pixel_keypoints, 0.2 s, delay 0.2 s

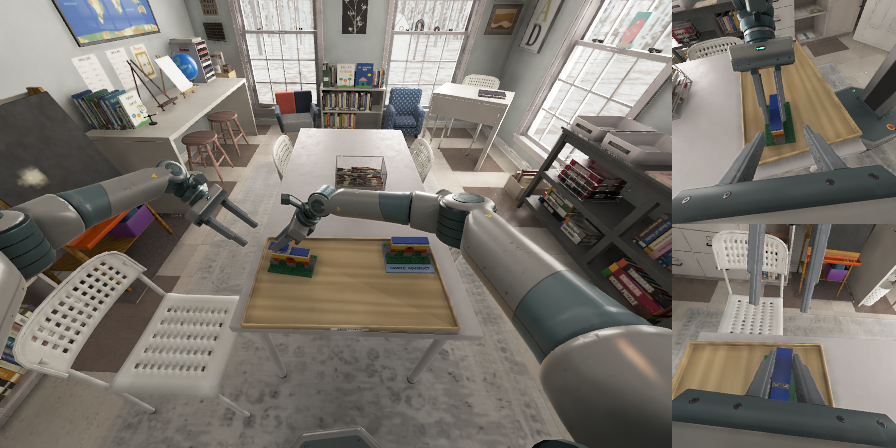R -196 65 804, -63 49 60, 15 -68 72, 31. L -276 28 758, 68 60 42, -16 68 -72, 70. Base. Camera 712, 0 -73 -68

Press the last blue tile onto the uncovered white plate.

R460503507440532521442526493 L378476500 B500500500
